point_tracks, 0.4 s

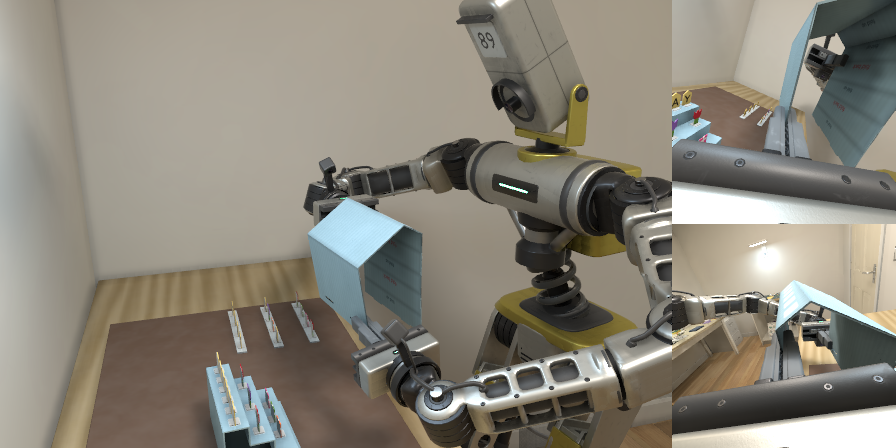R 60 3 1005, 43 25 -87, -90 14 -40, 1. L 38 148 884, -45 -38 81, 89 -30 35, 2. Base. Camera 605, -2 -96 -29
0: (339.5, 208.7, 1.109)
1: (376.1, 224.2, 1.009)
2: (364.9, 226.0, 1.001)
10: (404.8, 370.0, 0.787)
11: (367.2, 320.5, 0.888)
12: (354.5, 325.7, 0.881)
base: (0.000, 0.000, 0.000)

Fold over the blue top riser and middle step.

0: (342.6, 210.3, 1.113)
1: (379.5, 226.4, 1.014)
2: (369.0, 228.2, 1.006)
10: (402.3, 366.6, 0.783)
11: (372.4, 315.0, 0.889)
12: (345.1, 324.2, 0.872)
